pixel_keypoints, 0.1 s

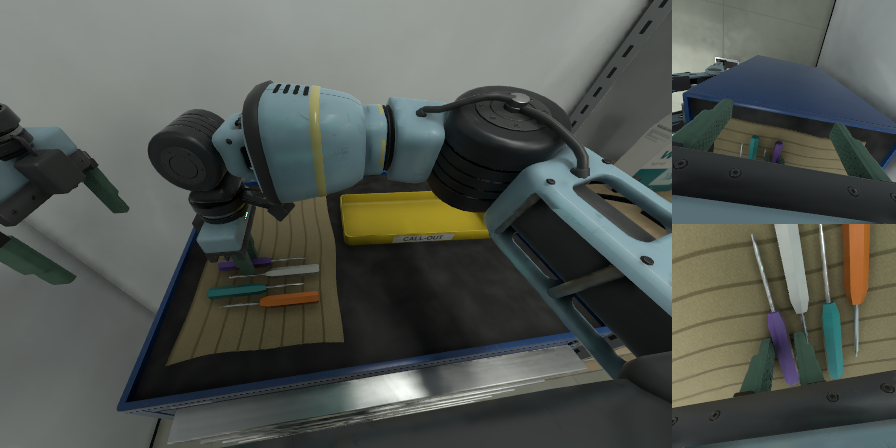R -155 65 399, 0 71 70, 11 70 -71, 24. L -324 15 296, 0 69 72, -11 -72 69, 110. Base. Camera 351, 0 -70 -72

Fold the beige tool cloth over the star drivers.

R389464425417527460411571421 L182422491293502453253584546
